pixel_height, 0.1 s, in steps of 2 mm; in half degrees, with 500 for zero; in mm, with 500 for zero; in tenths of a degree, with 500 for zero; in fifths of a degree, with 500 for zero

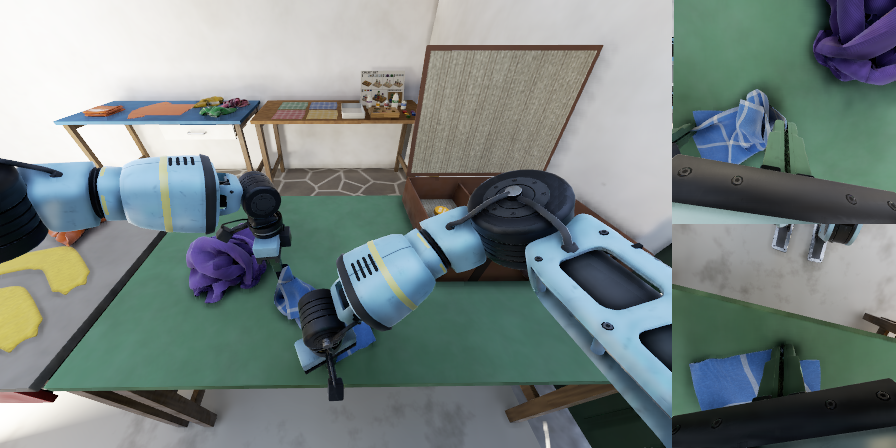R -14 565 175, 5 100 1, -89 4 -45, 2. L -146 445 351, 0 100 -1, -10 1 99, 2. Base. Head 0 41. Camera 1378, 0 66 75, 100 0 0

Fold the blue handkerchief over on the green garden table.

R329360406500500500499 L277264467500500500503 E500500
